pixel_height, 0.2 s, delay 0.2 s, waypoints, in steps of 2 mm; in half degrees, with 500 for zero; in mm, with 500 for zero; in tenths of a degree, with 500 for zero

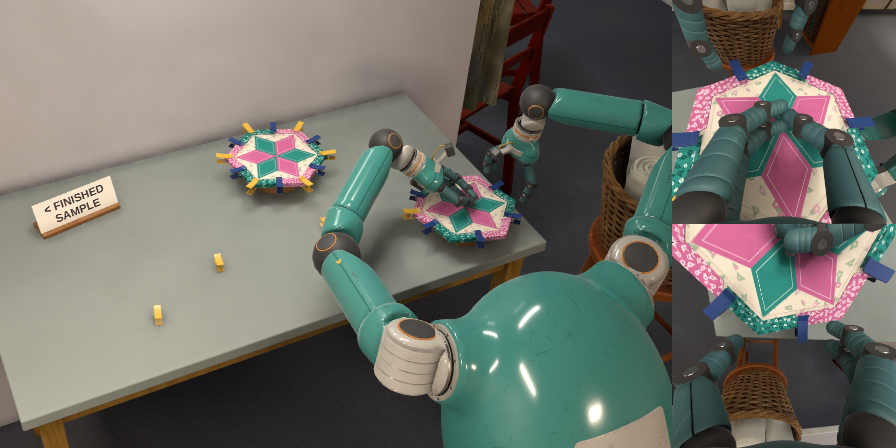R 444 1280 1582, -7 99 10, -58 -13 80, 91, tips 0 -55 146, 12 54 147, -12 54 147. L 354 1296 1537, 82 56 -3, 3 -11 -99, 0, tips 0 6 144, 12 -4 146, -12 -2 143. Base. Camera 2182, 3 67 74, 100 -5 0

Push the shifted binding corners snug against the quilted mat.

R506181451499500500535t500456482i500544484m500545484 L466204436498500504500t500498499i500501500m500497503 B500500500
